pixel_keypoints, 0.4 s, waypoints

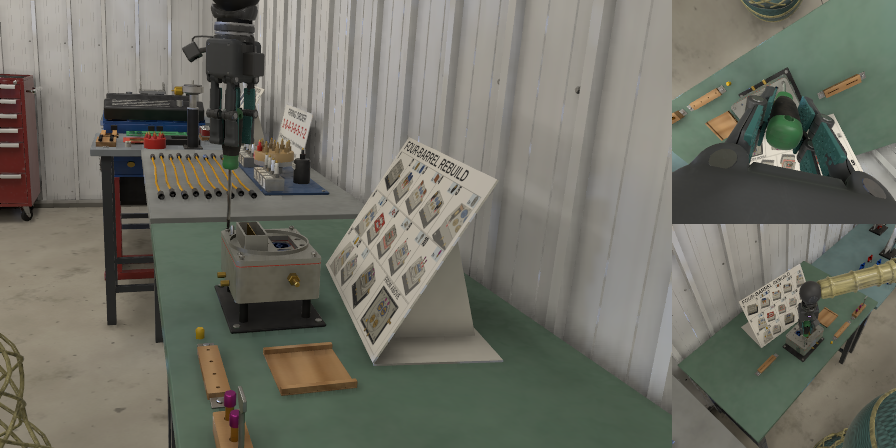R -171 -150 1057, -6 97 25, 45 -20 87, 31. Base. Camera 413, 6 -97 -26

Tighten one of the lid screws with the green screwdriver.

R396253499388365517400366480 B500500500
